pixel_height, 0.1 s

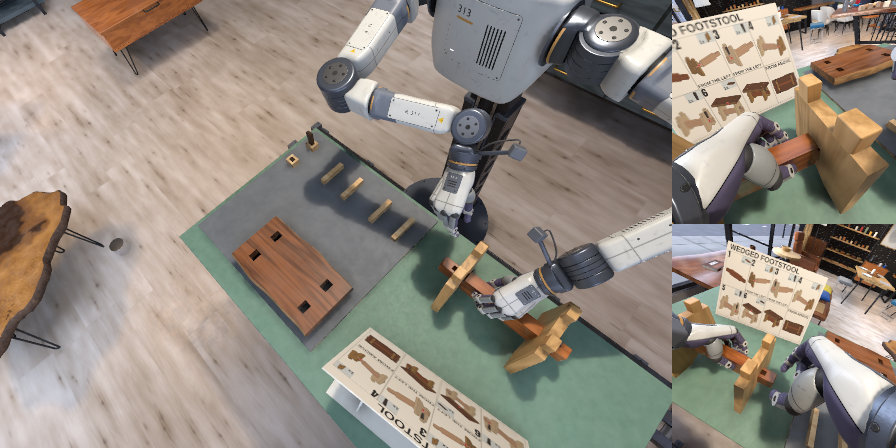R 216 730 364, 27 93 -23, -64 -1 -77, 20, tips 15 22 124, 15 70 126, 7 45 68, -10 41 60, -22 41 54. L 275 850 243, -32 89 33, 73 1 68, 24, tips 15 -27 124, 23 -65 125, 4 -65 125, -13 -64 122, -28 -63 109. Base. Camera 946, -9 88 46, 100 10 0

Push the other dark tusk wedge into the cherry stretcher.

R439210209500502500499t499501500i500499500m500500502r500499505l501499502 L483290097500500500485t502461482i498520493m501511496r501506498l501503499 B500500500
